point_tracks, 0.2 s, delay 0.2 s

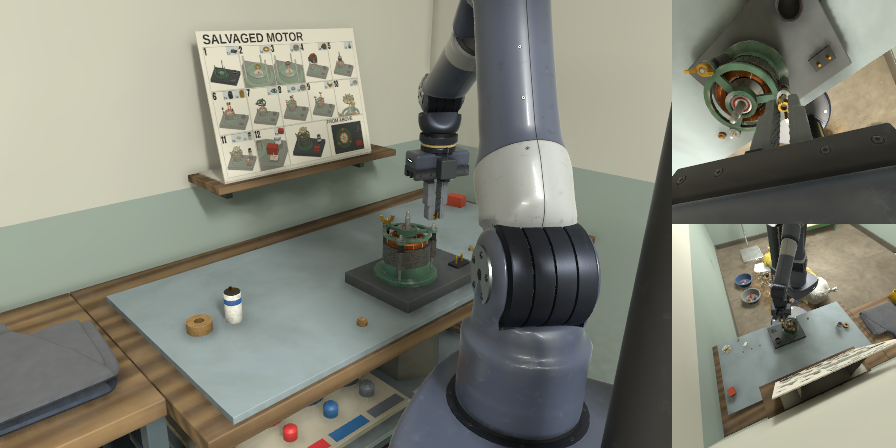R 188 -23 1066, 1 94 35, 94 -12 31, 12. Base. Camera 514, 0 -94 -35
0: (436.8, 149.7, 1.024)
1: (425.6, 212.1, 1.061)
2: (440.6, 210.1, 1.072)
base: (0.000, 0.000, 0.000)

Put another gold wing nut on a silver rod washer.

0: (437.2, 157.0, 1.028)
1: (428.1, 218.4, 1.068)
2: (437.5, 217.1, 1.075)
